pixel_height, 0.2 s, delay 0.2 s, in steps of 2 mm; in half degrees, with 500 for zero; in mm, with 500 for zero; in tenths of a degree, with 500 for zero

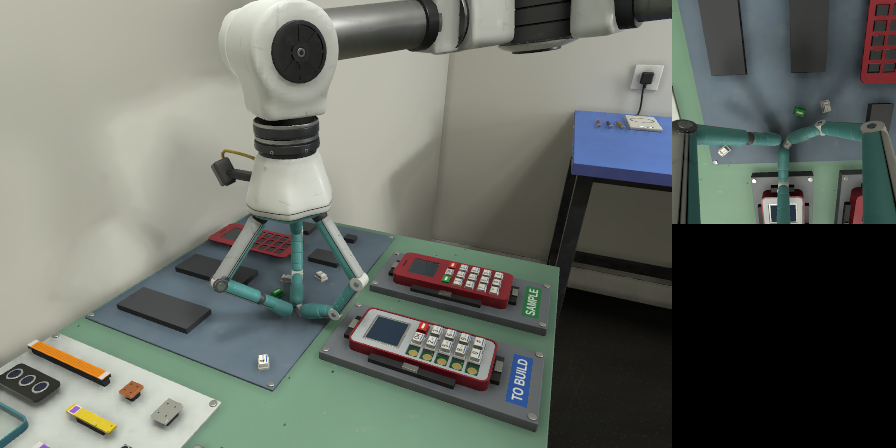R -45 319 406, 0 100 0, 85 0 53, 12, tips 0 -11 166, 11 6 168, -12 6 167. Base. Camera 1105, 0 43 90, 100 1 0

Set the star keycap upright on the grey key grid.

R304317401501506501497t500500500i498500499m502500499 B500500500
